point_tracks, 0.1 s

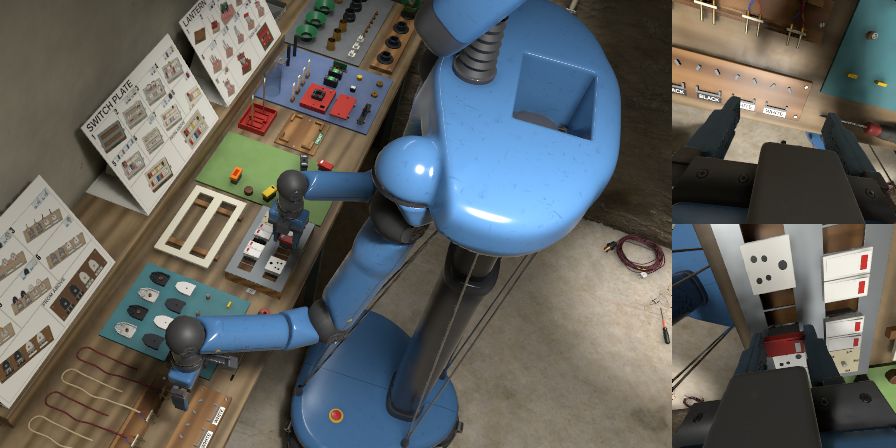R -133 40 1766, -12 60 79, -93 -35 12, 43. L -316 349 1438, -12 60 79, 28 -74 61, 94. Base. Camera 1508, 11 -60 -79
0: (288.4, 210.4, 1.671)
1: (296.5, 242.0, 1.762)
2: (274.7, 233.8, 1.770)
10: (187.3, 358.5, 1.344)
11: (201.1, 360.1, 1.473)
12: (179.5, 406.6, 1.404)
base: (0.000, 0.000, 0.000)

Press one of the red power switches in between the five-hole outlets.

0: (288.5, 211.6, 1.676)
1: (295.0, 242.5, 1.768)
2: (276.4, 235.4, 1.774)
10: (187.2, 358.5, 1.344)
11: (201.1, 360.1, 1.473)
12: (179.5, 406.5, 1.403)
